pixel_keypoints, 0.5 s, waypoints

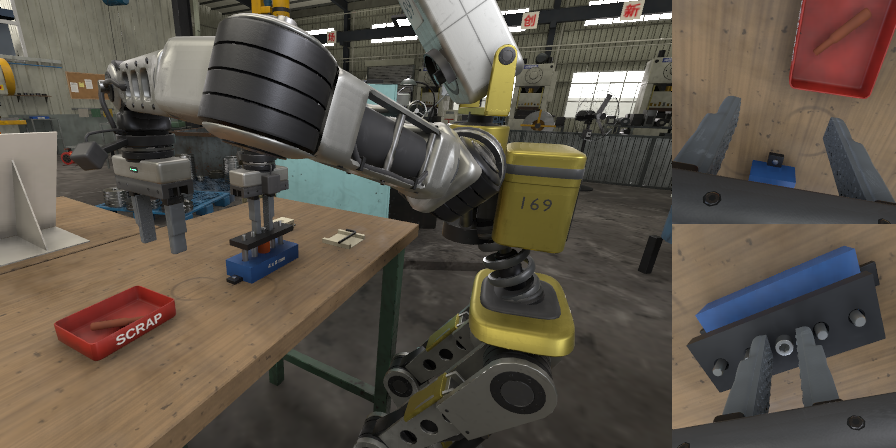R -154 4 718, -2 95 32, 65 -23 72, 20. L -257 22 507, -2 95 32, -85 -18 49, 64. Base. Camera 1181, 2 -95 -32

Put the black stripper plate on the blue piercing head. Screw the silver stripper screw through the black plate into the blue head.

R423416499428506496424497503 L314399499310512501346531497 B500500500
